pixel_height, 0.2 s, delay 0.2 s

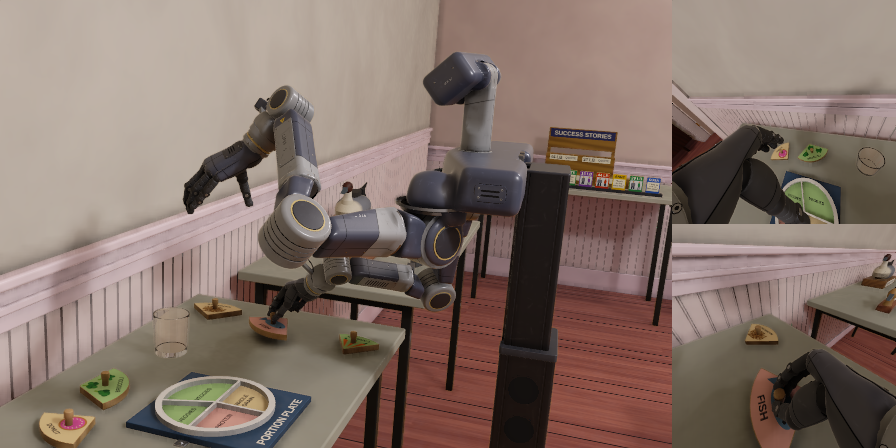R -124 654 1777, -56 82 -13, -22 0 97, 10, tips 14 32 125, 24 57 126, 6 57 125, -9 40 59, -21 40 53. L -214 281 1386, -11 94 31, 94 0 34, 96, tips 15 12 123, 21 -106 124, 4 -106 125, -13 -107 122, -28 -104 102. Base. Camera 716, 1 22 98, 100 -5 0

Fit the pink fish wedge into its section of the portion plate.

R274302094500500500490t503513496i498493498m500495498r499501499l500501499 L219201435
